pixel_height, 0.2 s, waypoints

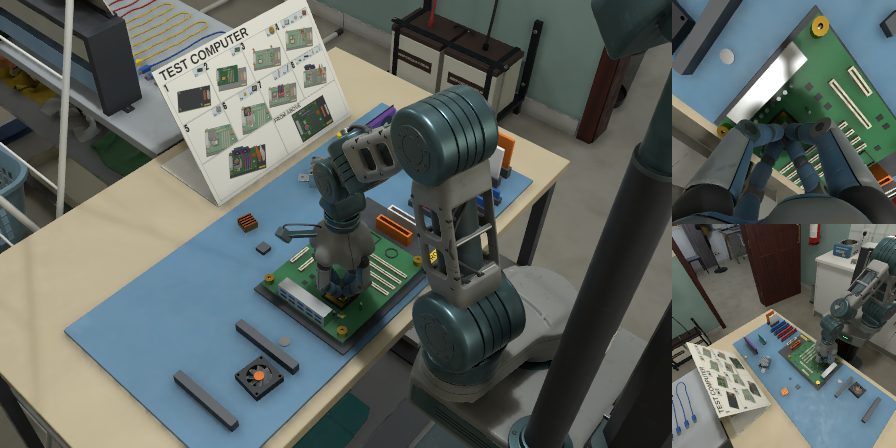R 17 1006 828, 1 100 0, 66 -1 75, 11, tips 0 -13 158, 15 0 158, 0 16 158, -15 0 158. Base. Camera 1070, 0 72 70, 100 -1 0

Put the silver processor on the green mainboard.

R340284063500500500489t500511495i488500494m500485493r515500493 B500500500
